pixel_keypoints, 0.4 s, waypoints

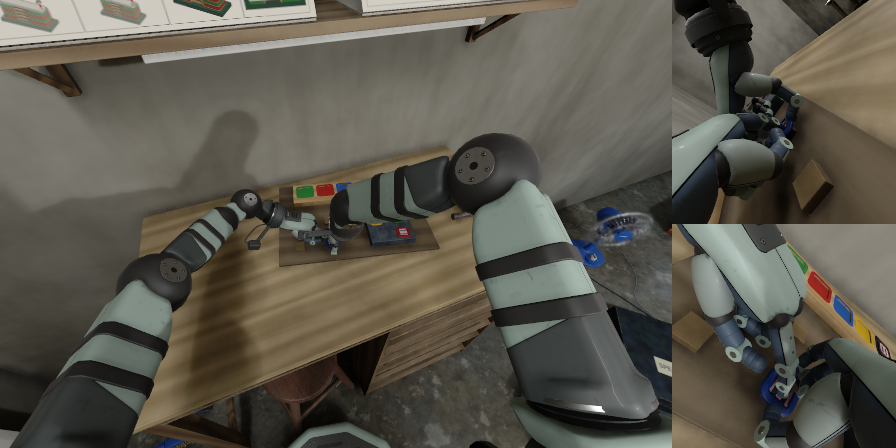R -6 55 731, -10 73 68, 4 -68 73, 17, tips 14 20 90, 14 61 93, 5 38 54, -8 35 48. L -61 49 741, 32 61 72, -95 23 21, 0, tips 27 -65 79, 25 -94 101, 5 -34 54, -8 -32 49. Base. Head -8 48. Camera 590, 0 -67 -74

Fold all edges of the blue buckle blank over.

R501472505496532499497522493t501502499i501493497m500499503r500499503 L459487511472531510479528511t500500500i496523505m500500501r500500500 B500500500
